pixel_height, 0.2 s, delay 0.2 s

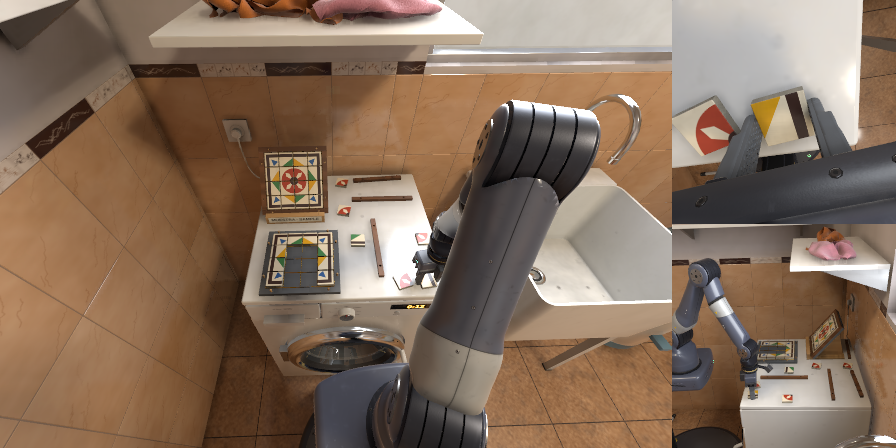R 264 696 408, 0 100 1, 99 0 17, 45. Base. Camera 711, 0 75 66, 100 0 0

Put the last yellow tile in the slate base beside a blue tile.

R427276027499501500494 B500500500
